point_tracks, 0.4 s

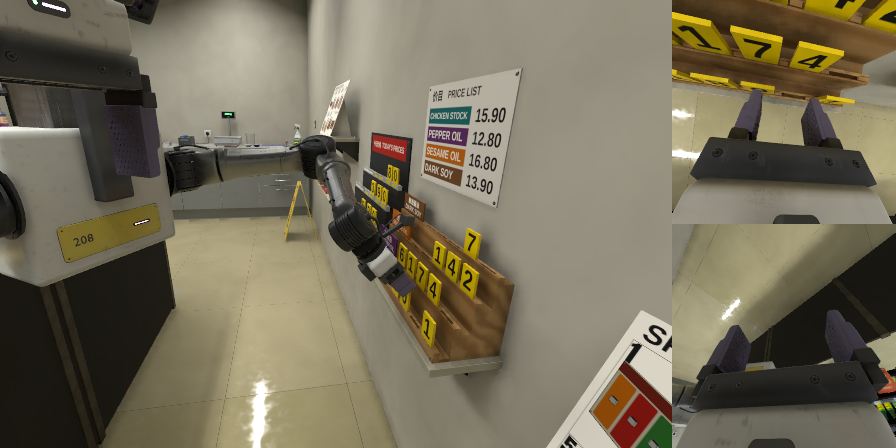R -176 -35 202, -2 95 31, -38 28 -88, 94. L 144 127 706, 64 68 35, 18 31 -93, 50. Base. Camera 454, 2 -95 -31
0: (-0.2, -64.4, 0.165)
1: (140.6, 158.6, 0.252)
2: (-77.8, 183.5, 0.152)
10: (366.8, 244.6, 0.664)
11: (405.8, 287.9, 0.673)
12: (394.1, 272.7, 0.739)
base: (0.000, 0.000, 0.000)

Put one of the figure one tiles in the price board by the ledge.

0: (-0.7, -64.9, 0.165)
1: (140.5, 158.3, 0.252)
2: (-77.9, 183.2, 0.152)
10: (376.5, 268.0, 0.596)
11: (419.7, 315.9, 0.605)
12: (405.6, 296.4, 0.671)
